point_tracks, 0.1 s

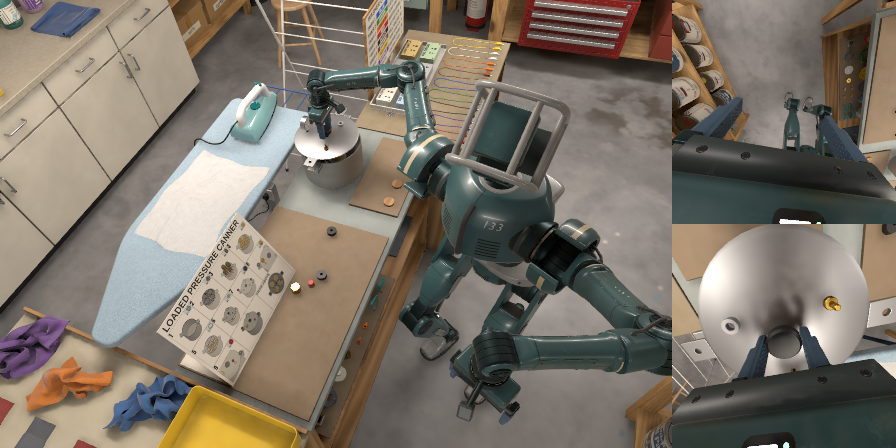R -38 -331 1739, 11 60 79, -39 76 -52, 44. L 279 332 954, 11 59 80, -65 -57 51, 110. Base. Camera 1409, -11 -60 -79
0: (319.7, 102.9, 1.644)
1: (327.9, 123.9, 1.755)
2: (320.7, 135.8, 1.722)
10: (486.5, 371.8, 0.858)
11: (452.4, 369.4, 0.987)
12: (505.6, 419.1, 0.921)
base: (0.000, 0.000, 0.000)

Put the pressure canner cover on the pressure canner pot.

0: (321.9, 98.2, 1.670)
1: (329.3, 119.9, 1.780)
2: (323.2, 129.8, 1.751)
10: (487.0, 372.2, 0.858)
11: (452.8, 369.7, 0.987)
12: (506.0, 419.5, 0.920)
